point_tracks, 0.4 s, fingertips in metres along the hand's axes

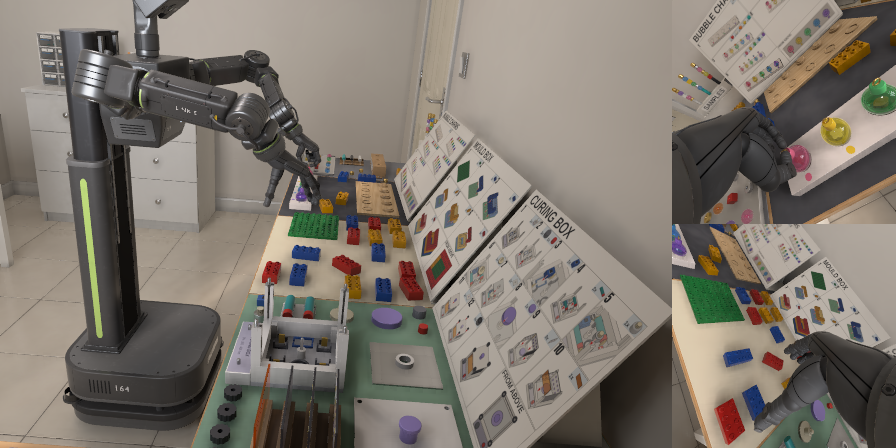R -96 -49 1063, -7 93 37, 88 -11 46, 81, tips 13 -10 103, 18 89 104, 3 90 105, -11 90 102, -24 88 86. L -93 -192 1742, -5 93 37, -100 -4 -4, 0, tips 14 -31 89, 15 -48 91, 5 -36 62, -8 -34 55, -18 -33 49. Base. Camera 515, 8 -93 -36
0: (291.4, 142.4, 1.019)
1: (266.0, 201.4, 1.040)
2: (310.8, 197.2, 1.086)
3 thumb: (0.013, -0.010, 0.103)
4 index: (0.018, 0.089, 0.104)
5 middle: (0.003, 0.090, 0.105)
6 ring: (-0.011, 0.090, 0.102)
7 little: (-0.024, 0.088, 0.086)
10: (308.7, 131.7, 1.698)
11: (304.6, 166.6, 1.741)
12: (310.5, 166.8, 1.742)
13 thumb: (0.014, -0.031, 0.089)
14 index: (0.015, -0.048, 0.091)
15 middle: (0.005, -0.036, 0.062)
16 ring: (-0.008, -0.034, 0.055)
17 little: (-0.018, -0.033, 0.049)
base: (0.000, 0.000, 0.000)

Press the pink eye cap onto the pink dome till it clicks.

0: (291.4, 142.0, 1.019)
1: (266.1, 201.1, 1.040)
2: (310.8, 196.8, 1.086)
10: (309.3, 121.7, 1.685)
11: (305.1, 157.1, 1.729)
12: (311.0, 157.4, 1.730)
13 thumb: (0.015, -0.030, 0.090)
14 index: (0.015, -0.049, 0.092)
17 little: (-0.018, -0.033, 0.050)
